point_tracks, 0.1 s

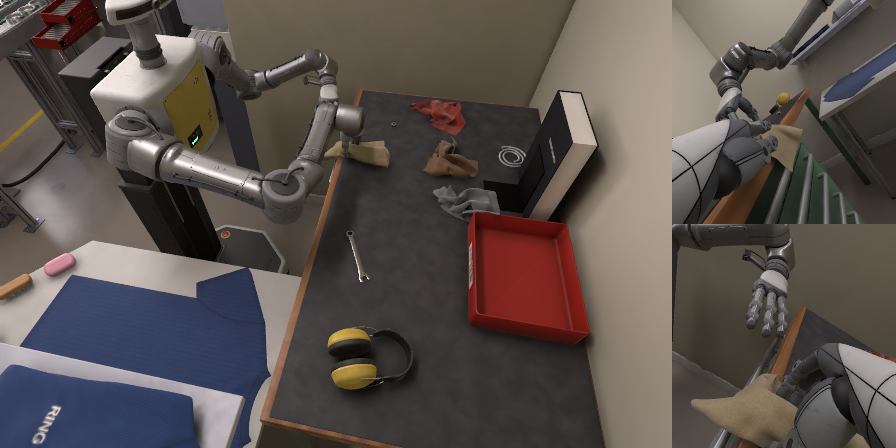R 38 -260 1330, -8 60 79, 25 -76 60, 46, tips 14 20 134, 24 82 135, 7 82 135, -11 80 131. L -31 -381 1489, 7 92 40, -10 -39 92, 38, tips 30 -105 101, 29 -152 108, 5 -166 110, -19 -156 105. Base. Camera 1820, -1 -62 -78
0: (349.9, 118.8, 1.234)
1: (343.9, 153.5, 1.310)
2: (348.4, 141.3, 1.349)
3: (0.014, 0.020, 0.134)
4: (0.024, 0.082, 0.135)
5: (0.007, 0.082, 0.135)
6: (-0.011, 0.080, 0.131)
10: (324.7, 91.3, 1.441)
11: (326.4, 122.9, 1.515)
12: (327.7, 125.2, 1.462)
13: (0.030, -0.105, 0.101)
14: (0.029, -0.152, 0.108)
15: (0.005, -0.166, 0.110)
16: (-0.019, -0.156, 0.105)
base: (0.000, 0.000, 0.000)

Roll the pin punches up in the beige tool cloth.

0: (349.8, 119.2, 1.236)
1: (344.4, 152.5, 1.316)
2: (347.8, 143.1, 1.346)
3: (0.015, 0.028, 0.133)
4: (0.025, 0.078, 0.135)
5: (0.007, 0.081, 0.135)
6: (-0.011, 0.080, 0.132)
10: (324.9, 98.0, 1.461)
11: (326.4, 128.9, 1.535)
12: (327.2, 131.5, 1.482)
13: (0.031, -0.104, 0.101)
14: (0.029, -0.155, 0.104)
15: (0.005, -0.165, 0.111)
